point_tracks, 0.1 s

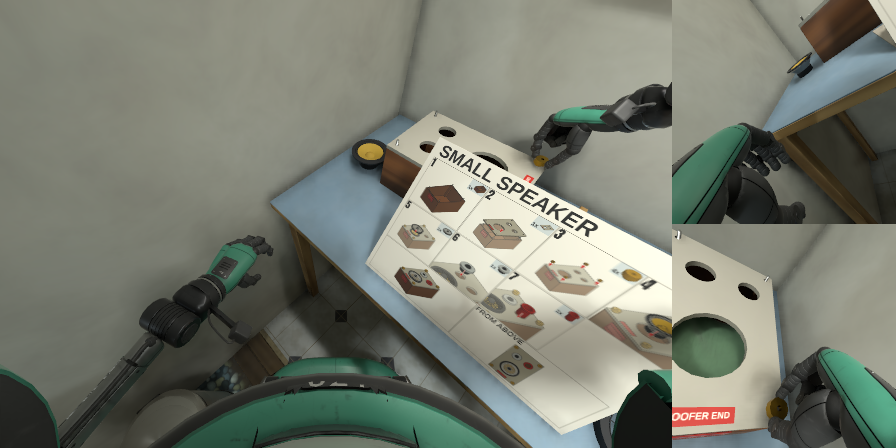R 450 -146 543, 2 56 83, -28 -79 55, 10, tips 13 28 124, 18 61 125, 6 44 72, -10 41 65, -21 40 59. L -172 94 582, 15 19 97, -34 93 -13, 46, tips 15 -17 124, 21 -77 125, 4 -77 125, -13 -77 121, -27 -79 109. Base. Head 0 50. Camera 528, -1 -56 -83
0: (587.4, 102.6, 0.444)
1: (547.5, 160.3, 0.535)
2: (537.2, 151.3, 0.552)
3: (0.013, 0.028, 0.124)
4: (0.018, 0.061, 0.125)
5: (0.006, 0.044, 0.072)
6: (-0.010, 0.041, 0.065)
7: (-0.021, 0.040, 0.059)
10: (232.4, 261.6, 0.465)
11: (255.4, 277.1, 0.577)
12: (266.2, 250.3, 0.586)
13: (0.015, -0.017, 0.124)
14: (0.021, -0.077, 0.125)
15: (0.004, -0.077, 0.125)
16: (-0.013, -0.077, 0.121)
17: (-0.027, -0.079, 0.109)
base: (0.000, 0.000, 0.000)
head: (-0.002, 0.872)

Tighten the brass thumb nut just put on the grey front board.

0: (587.5, 102.3, 0.443)
1: (545.7, 158.6, 0.537)
2: (539.0, 152.7, 0.548)
3: (0.018, 0.032, 0.123)
4: (0.016, 0.058, 0.124)
10: (232.3, 261.8, 0.465)
11: (255.4, 277.4, 0.577)
12: (266.1, 250.4, 0.586)
14: (0.021, -0.078, 0.126)
15: (0.004, -0.078, 0.125)
17: (-0.028, -0.079, 0.109)
